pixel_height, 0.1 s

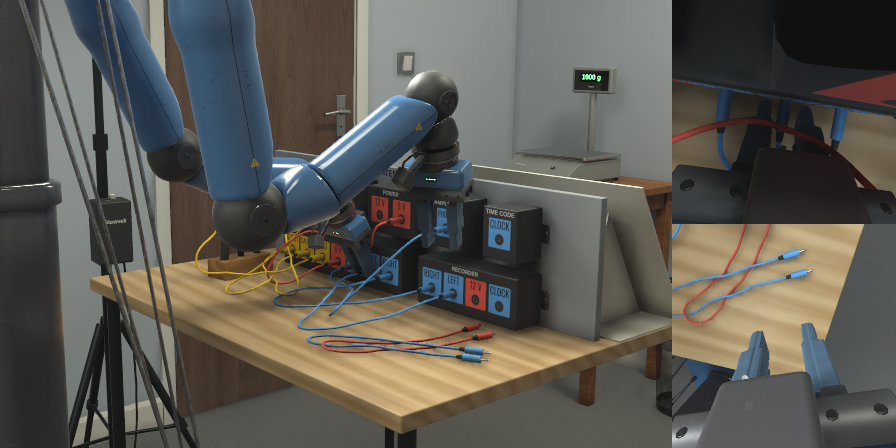R 161 288 1391, 11 97 23, 89 1 -45, 34. L 58 447 1869, 38 87 31, 63 0 -78, 24. Base. Camera 500, 0 19 98, 100 0 0

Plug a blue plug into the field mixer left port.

R442242204502502498497 L361262062
